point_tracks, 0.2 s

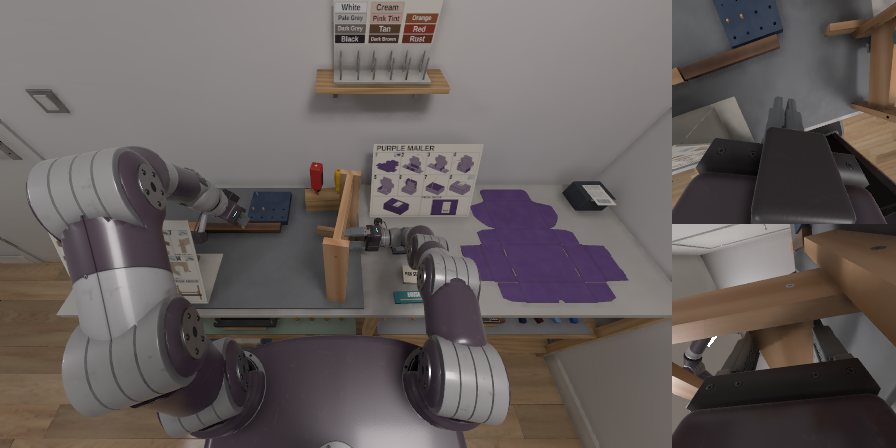R 32 54 909, -100 3 -2, 0 60 80, 70. L -270 -12 742, 17 29 94, 88 39 -28, 6. Base. Head -1 53. Camera 866, 0 -60 -80
0: (377.8, 237.1, 0.911)
1: (344.3, 230.8, 0.873)
2: (343.7, 245.0, 0.945)
10: (216.1, 204.0, 0.629)
11: (244.8, 220.7, 0.738)
12: (237.7, 217.2, 0.746)
base: (0.000, 0.000, 0.000)
head: (-0.022, 0.925)

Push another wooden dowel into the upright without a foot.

0: (377.8, 237.0, 0.911)
1: (344.3, 231.3, 0.876)
2: (343.6, 244.3, 0.940)
10: (216.1, 204.1, 0.629)
11: (244.0, 220.3, 0.739)
12: (238.5, 217.6, 0.745)
